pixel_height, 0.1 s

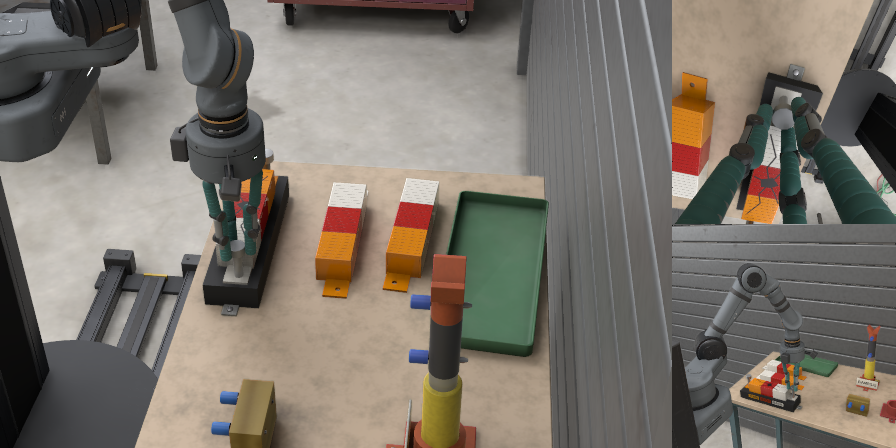R -160 985 1209, 0 100 0, -64 0 -77, 25. Base. Camera 1084, -1 62 79, 100 2 0

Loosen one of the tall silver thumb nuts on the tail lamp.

R235243099500452500489 B500500500
